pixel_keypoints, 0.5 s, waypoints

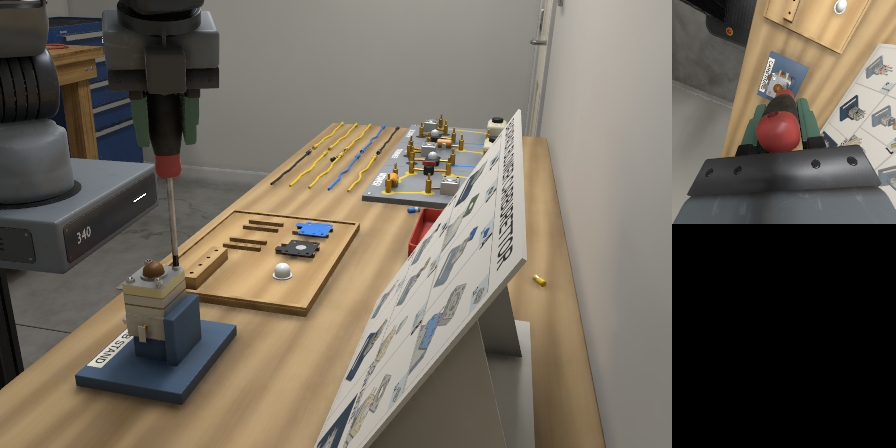R -164 -95 623, -11 79 60, 95 -9 30, 32. Base. Camera 1221, 1 -93 -36

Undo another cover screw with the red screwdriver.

R300151493314338509334339482 B500500500
